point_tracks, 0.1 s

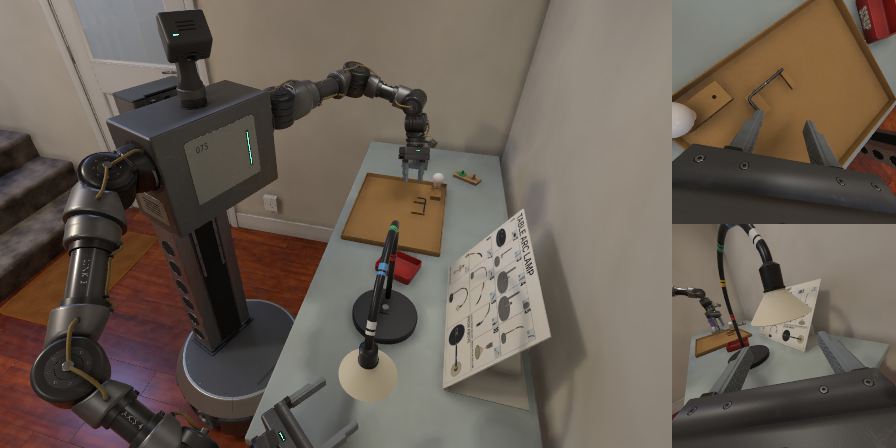R -2 331 693, 81 -40 43, 58 48 -66, 90. L 294 -172 1451, -2 98 18, -92 6 -39, 56. Base. Camera 863, 0 -79 -62
0: (276.1, 446.8, 0.641)
1: (317.2, 381.3, 0.729)
2: (352.2, 429.3, 0.656)
10: (413.8, 146.0, 1.428)
11: (403.5, 178.1, 1.436)
12: (420.2, 177.9, 1.466)
base: (0.000, 0.000, 0.000)

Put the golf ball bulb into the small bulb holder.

0: (275.9, 447.0, 0.641)
1: (317.0, 381.5, 0.729)
2: (352.1, 429.4, 0.656)
10: (424.1, 134.5, 1.433)
11: (417.4, 167.7, 1.454)
12: (431.4, 164.2, 1.491)
